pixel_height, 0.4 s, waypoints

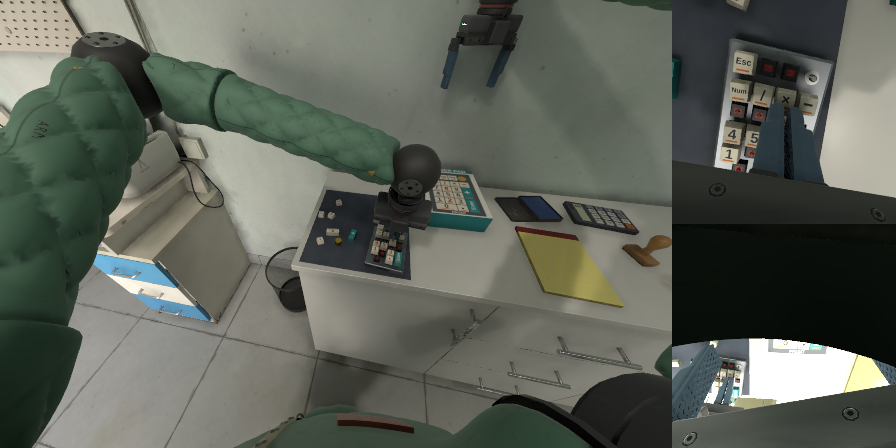R 326 139 637, 0 100 0, 99 0 11, 110. L 146 410 380, 6 98 20, 95 0 -31, 3. Camera 465, 0 70 71, 100 0 0

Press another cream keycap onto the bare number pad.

R468081326500500500500 L393236042500500500503
